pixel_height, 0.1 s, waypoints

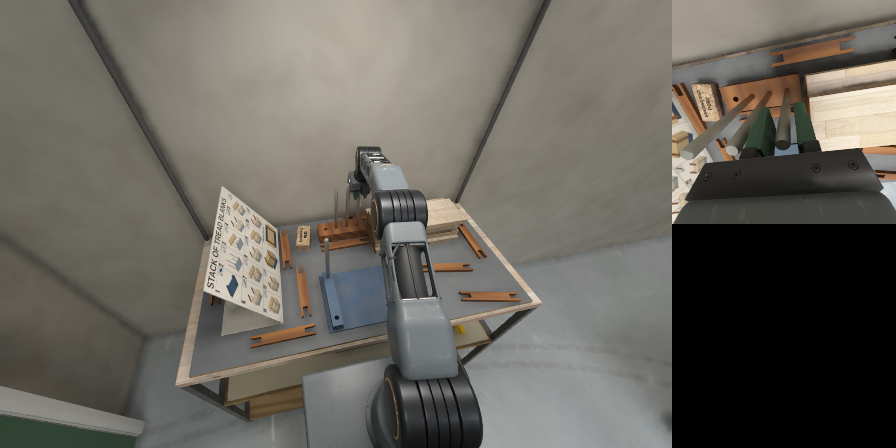R 89 595 741, -6 96 27, 98 0 21, 26. Base. Head -12 46. Camera 817, 0 72 70, 100 0 0

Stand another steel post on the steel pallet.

R359192223499500500474 B500500500
